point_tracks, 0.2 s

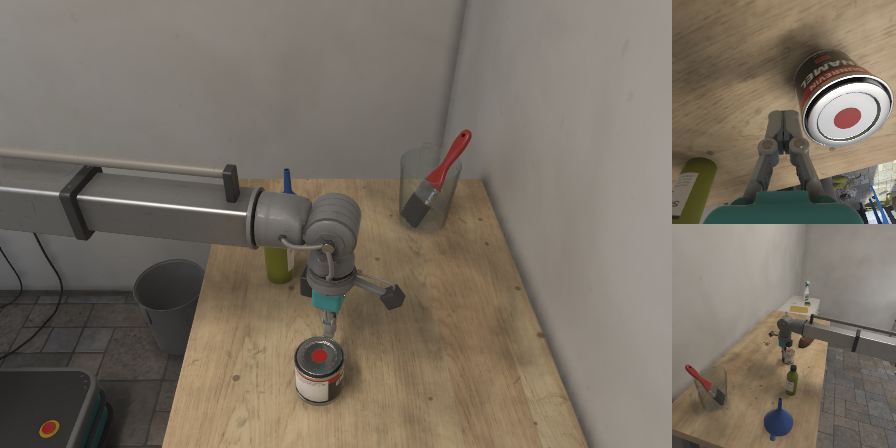R -9 158 787, -3 80 60, -29 57 -77, 0. Camera 702, 1 -76 -64
0: (330.9, 268.3, 0.715)
1: (330.8, 322.3, 0.794)
2: (326.9, 331.8, 0.779)

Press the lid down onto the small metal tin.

0: (331.2, 263.4, 0.709)
1: (331.1, 318.4, 0.788)
2: (327.1, 327.9, 0.773)
